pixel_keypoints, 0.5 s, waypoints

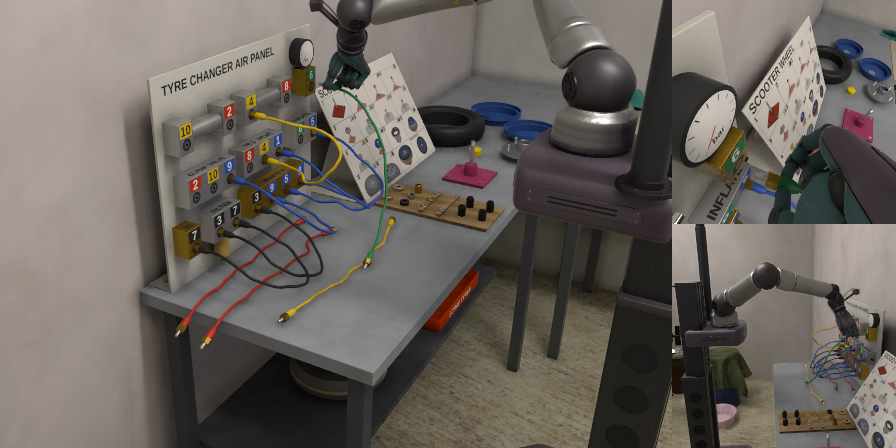R -12 -301 1733, -45 78 44, 47 -21 86, 1, tips 17 35 106, 19 57 108, 7 45 62, -10 43 56, -22 42 51. Base. Camera 1616, 1 -89 -45

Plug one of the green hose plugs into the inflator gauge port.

R513236505488305508490304505t501506498i501493497m500500500r500500500l501499501
